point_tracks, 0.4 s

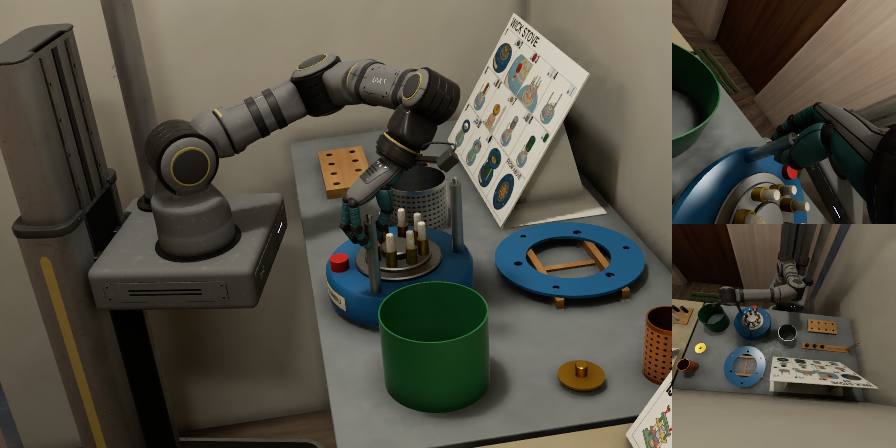R 51 20 1218, 10 88 46, -95 22 -21, 7, tips 5 30 103, 21 48 105, 6 51 106. Base. Camera 734, -10 -88 -46
0: (363.4, 159.9, 1.163)
1: (379.6, 235.1, 1.221)
2: (361.6, 239.3, 1.215)
3: (0.005, 0.030, 0.103)
4: (0.021, 0.048, 0.105)
5: (0.006, 0.051, 0.106)
base: (0.000, 0.000, 0.000)

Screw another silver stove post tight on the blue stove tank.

0: (363.2, 158.5, 1.163)
1: (380.4, 233.3, 1.222)
2: (361.0, 237.9, 1.216)
3: (0.005, 0.028, 0.103)
4: (0.021, 0.050, 0.105)
5: (0.005, 0.053, 0.106)
